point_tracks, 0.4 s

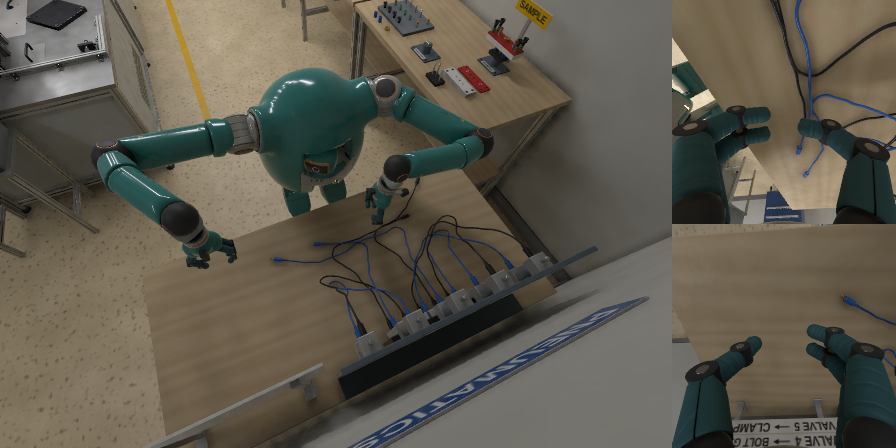R -331 102 843, -2 48 88, 92 -34 20, 50, tips 0 -34 146, 12 33 147, -12 33 147. L 118 -37 1004, -19 47 86, 11 88 -46, 26, tips 0 22 129, 12 -21 131, -12 -21 130. Base. Camera 974, 2 -47 -88
0: (200.0, 241.4, 0.737)
1: (203.5, 264.2, 0.836)
2: (228.5, 255.0, 0.850)
3: (0.000, -0.034, 0.146)
4: (0.012, 0.033, 0.147)
5: (-0.012, 0.033, 0.147)
10: (382.2, 191.6, 0.900)
11: (371.7, 217.9, 0.993)
12: (369.4, 205.8, 1.014)
13: (0.000, 0.022, 0.129)
14: (0.012, -0.021, 0.131)
15: (-0.012, -0.021, 0.130)
base: (0.000, 0.000, 0.000)

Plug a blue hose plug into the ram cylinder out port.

0: (200.1, 241.4, 0.737)
1: (203.4, 264.3, 0.836)
2: (228.6, 255.0, 0.850)
10: (373.0, 188.9, 0.943)
11: (363.1, 214.0, 1.037)
12: (362.2, 202.4, 1.058)
14: (0.012, -0.021, 0.130)
15: (-0.012, -0.022, 0.131)
